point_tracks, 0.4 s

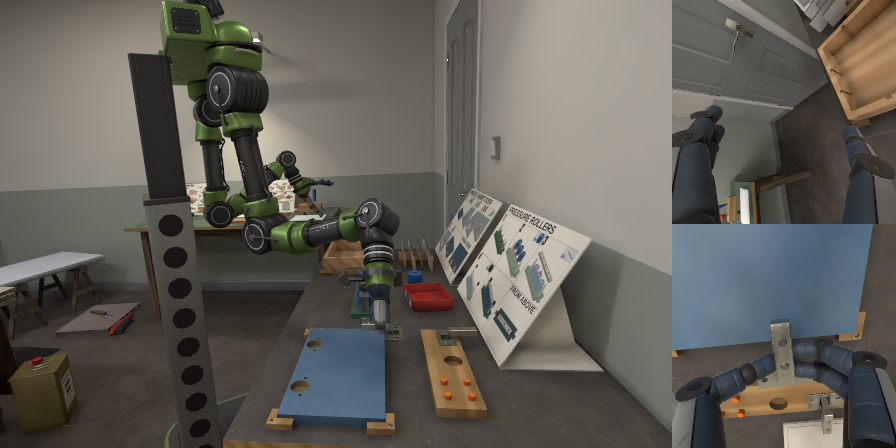R 95 223 763, 6 97 22, 12 -23 97, 11, tips 0 -14 127, 12 14 130, -12 14 130. L -49 -111 1582, 79 38 49, -26 92 -29, 126, tips 0 75 145, 12 -74 147, -12 -74 147. Base. Camera 443, -5 -98 -20
0: (378.1, 275.7, 0.737)
1: (380.1, 333.4, 0.748)
2: (380.2, 326.0, 0.778)
3: (0.000, -0.014, 0.127)
4: (0.012, 0.014, 0.130)
5: (-0.012, 0.014, 0.130)
10: (300.8, 185.6, 1.524)
11: (319.2, 212.8, 1.561)
12: (328.3, 182.6, 1.604)
13: (0.000, 0.075, 0.145)
14: (0.012, -0.074, 0.147)
15: (-0.012, -0.074, 0.147)
base: (0.000, 0.000, 0.000)

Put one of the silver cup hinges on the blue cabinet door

0: (327.2, 274.3, 0.769)
1: (330.4, 328.0, 0.788)
2: (331.6, 323.3, 0.807)
3: (0.000, 0.001, 0.118)
4: (0.012, 0.000, 0.122)
5: (-0.012, -0.001, 0.122)
10: (300.9, 185.7, 1.524)
11: (319.3, 212.8, 1.561)
12: (328.4, 182.6, 1.604)
